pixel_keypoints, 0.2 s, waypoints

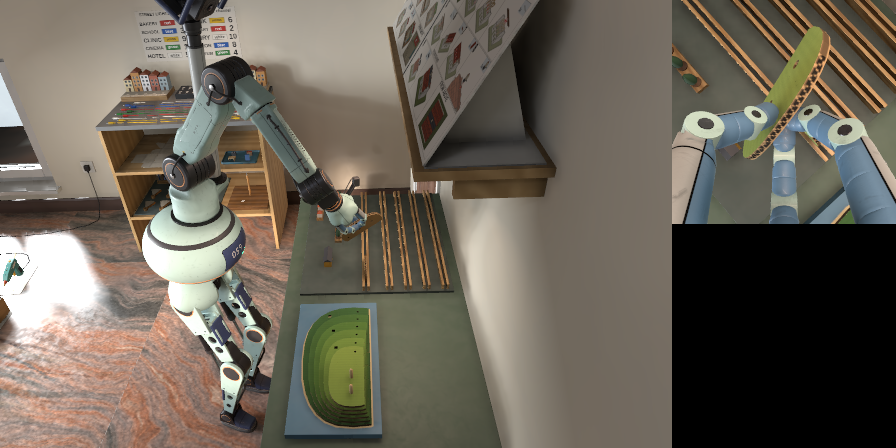R 62 0 1531, 45 38 81, 37 74 -56, 1, tips 0 -13 145, 4 4 146, -6 4 145. Base. Camera 1909, -6 -82 -57

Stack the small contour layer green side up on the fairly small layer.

R497494474516504479521525469t500525484i471482471m530482472 B500500500
